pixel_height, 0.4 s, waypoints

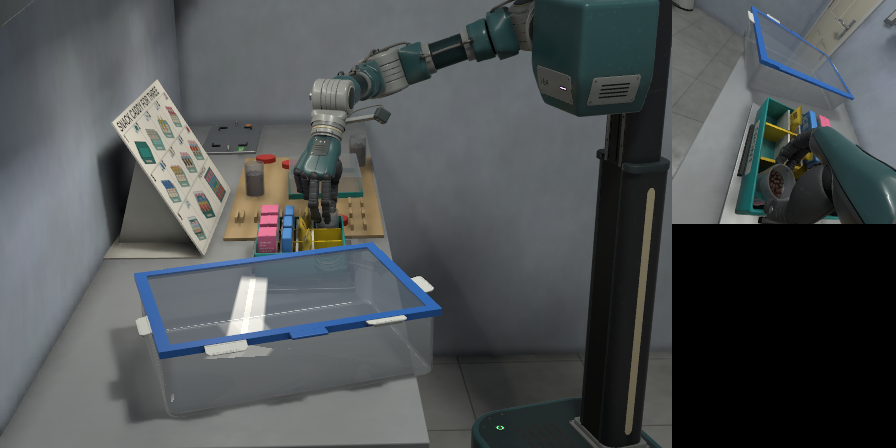R -26 558 1659, 1 100 1, -30 1 -95, 40, tips 15 16 125, 24 71 126, 6 72 126, -11 42 56, -22 41 51. Base. Camera 644, -1 33 94, 100 2 0

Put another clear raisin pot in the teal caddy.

R326211086500500500509t500496500i500505500m500505500r500500500l500500500
